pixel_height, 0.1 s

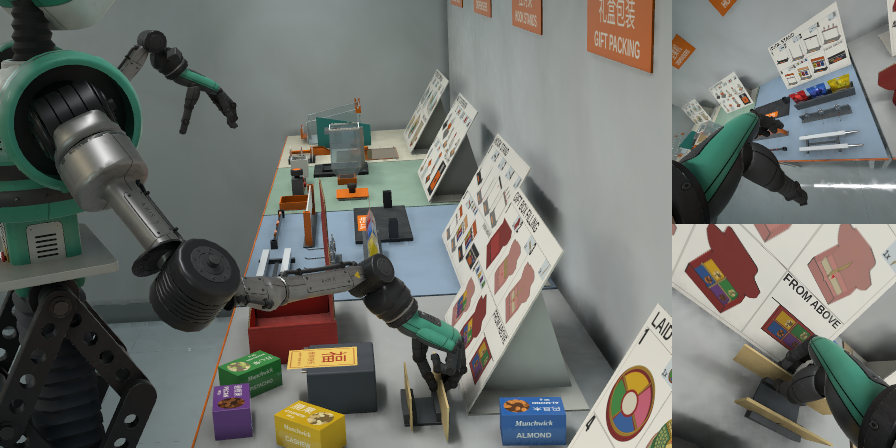R 126 660 1395, 0 100 0, 100 0 1, 0, tips 15 38 124, 24 53 126, 7 53 125, -10 40 63, -21 39 57. L -307 329 2093, 0 100 -1, -90 -1 -43, 96, tips 15 12 123, 21 -106 124, 4 -106 125, -13 -107 122, -28 -104 102. Base. Camera 697, -2 26 96, 100 6 0

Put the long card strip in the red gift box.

R438381039t500505499i499496499m500498499r500500498l500501498 L207125368 B500500500
